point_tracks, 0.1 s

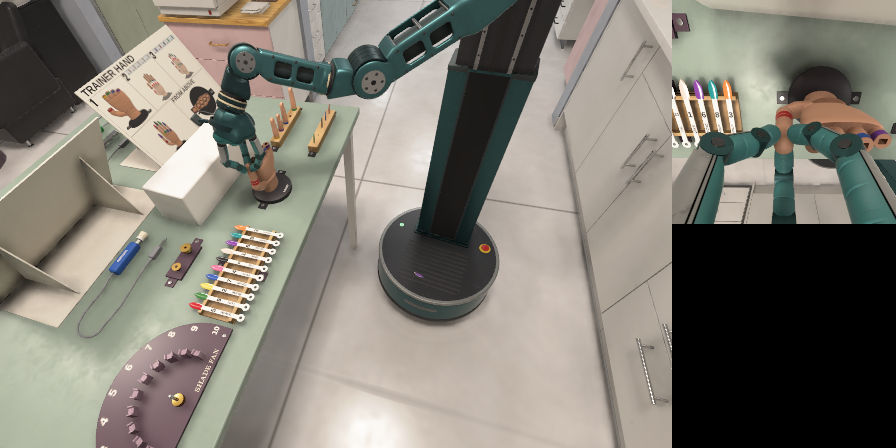R -218 -145 827, 7 62 78, 72 -58 39, 9, tips 0 -13 152, 11 6 153, -11 6 151. Base. Camera 1556, -7 -61 -79
0: (231.5, 123.2, 0.733)
1: (242.0, 167.4, 0.822)
2: (251.5, 161.5, 0.833)
3: (0.000, -0.013, 0.152)
4: (0.011, 0.006, 0.153)
5: (-0.011, 0.006, 0.151)
base: (0.000, 0.000, 0.000)

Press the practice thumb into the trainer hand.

0: (230.6, 123.0, 0.732)
1: (243.3, 166.3, 0.823)
2: (250.0, 162.1, 0.830)
3: (0.000, 0.003, 0.143)
4: (-0.010, -0.007, 0.139)
5: (0.008, -0.006, 0.139)
